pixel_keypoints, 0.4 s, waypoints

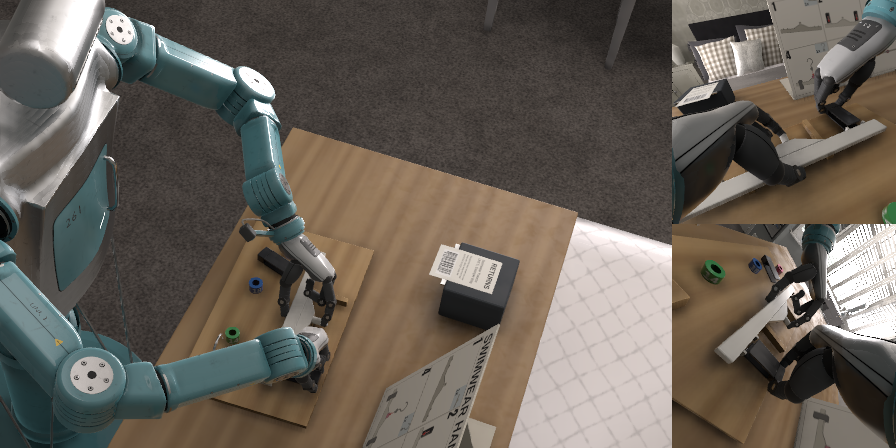R -33 252 1853, 17 69 70, 31 -71 63, 12, tips 15 28 124, 16 64 125, 7 45 63. L -54 157 1939, -17 94 29, -96 -23 19, 36, tips 15 -13 125, 15 -82 125, 6 -45 63. Base. Camera 1584, 6 -66 -74

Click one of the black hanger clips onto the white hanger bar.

R458655501471730503474715499t501508498i501491497m500500500 L479537500457629499479638501t500480498i502519497m500500500
